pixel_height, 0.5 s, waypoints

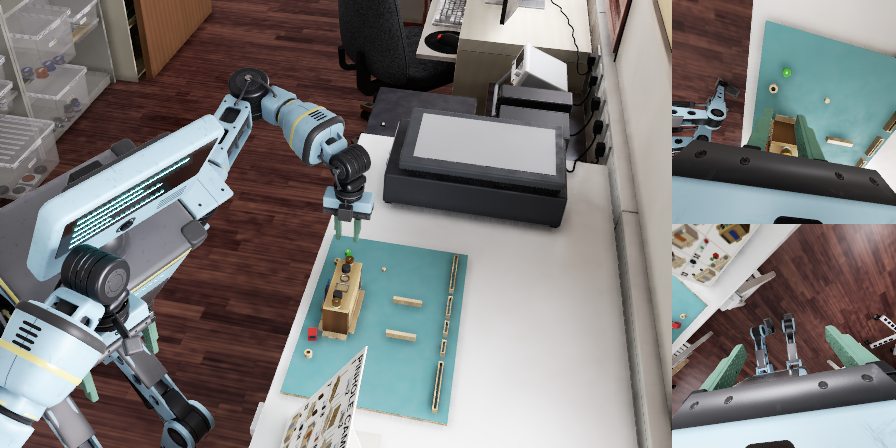R -326 924 732, 0 100 0, -62 0 -79, 110. L 43 1139 1305, 0 100 0, 98 0 -22, 32. Base. Camera 1257, 1 65 76, 100 -1 0

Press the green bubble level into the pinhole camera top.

R121367333500500500500 L348236070501501500500 B500500500
